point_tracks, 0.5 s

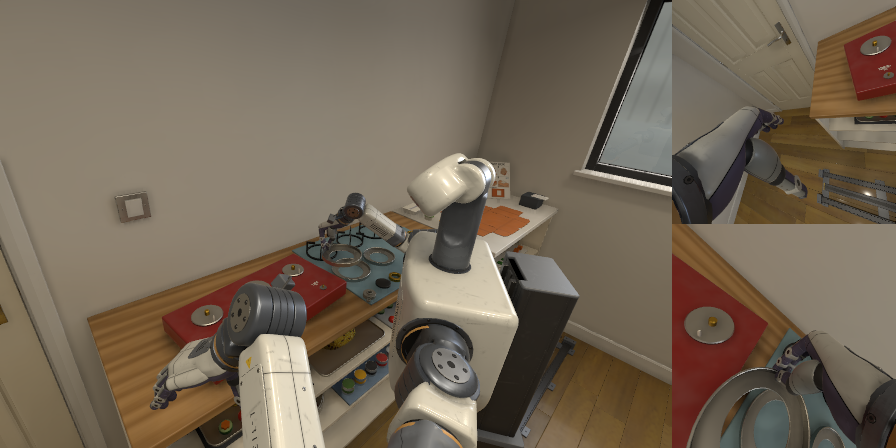R -34 87 1275, -6 91 41, -76 -31 58, 0, tips 15 42 124, 24 52 126, 6 53 124, -10 43 56, -22 41 51. L -191 263 502, -6 90 42, 97 15 -18, 96, tips 15 12 123, 21 -106 124, 4 -106 125, -13 -107 122, -28 -104 102. Base. Camera 754, 6 -90 -42
0: (327.6, 216.9, 1.226)
1: (328.1, 246.3, 1.269)
2: (324.3, 244.5, 1.281)
3: (0.015, 0.042, 0.124)
4: (0.024, 0.052, 0.126)
5: (0.006, 0.053, 0.124)
6: (-0.010, 0.043, 0.056)
7: (-0.022, 0.041, 0.051)
10: (200.8, 335.8, 0.452)
11: (244.6, 405.0, 0.492)
12: (175.6, 386.5, 0.513)
13: (0.015, 0.012, 0.123)
14: (0.021, -0.106, 0.124)
15: (0.004, -0.106, 0.125)
16: (-0.013, -0.107, 0.122)
17: (-0.028, -0.104, 0.102)
base: (0.000, 0.000, 0.000)

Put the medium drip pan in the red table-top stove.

0: (299.7, 222.8, 1.155)
1: (300.8, 254.0, 1.196)
2: (297.7, 251.8, 1.210)
3: (0.026, 0.093, 0.080)
4: (0.014, 0.020, 0.106)
5: (0.003, 0.026, 0.105)
7: (-0.021, 0.041, 0.051)
10: (200.4, 336.1, 0.451)
11: (244.4, 405.2, 0.492)
12: (175.4, 386.7, 0.512)
